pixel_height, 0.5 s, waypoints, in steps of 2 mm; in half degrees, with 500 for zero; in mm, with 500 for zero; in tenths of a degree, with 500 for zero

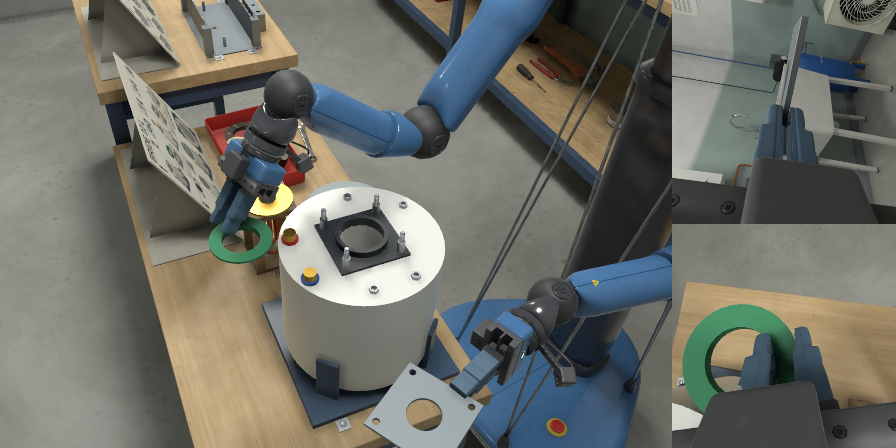R -169 708 742, -47 79 -39, -65 0 76, 19. L 181 776 484, -72 0 -69, 1 100 0, 5. Base. Camera 1691, 1 69 72, 100 -1 0

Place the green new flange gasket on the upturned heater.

R299193517500512501495 L461387459500500500495 B500500501
